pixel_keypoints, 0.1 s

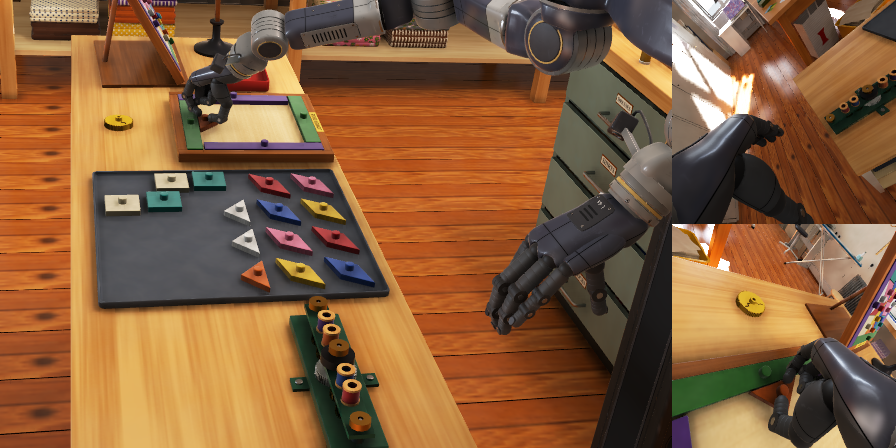R -249 -198 1953, -15 84 51, -81 -40 42, 8, tips 17 30 106, 18 62 108, 6 45 65, -10 42 59, -21 41 53. L 222 87 1070, -10 87 49, 97 -3 25, 96, tips 15 12 123, 21 -106 124, 4 -106 125, -13 -107 122, -28 -104 102. Base. Camera 827, 10 -87 -49

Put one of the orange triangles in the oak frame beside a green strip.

R376242493377335493364325494t500499501i499502500m500499504r500500502l500499502 L734473500760619500659627500 B500500500
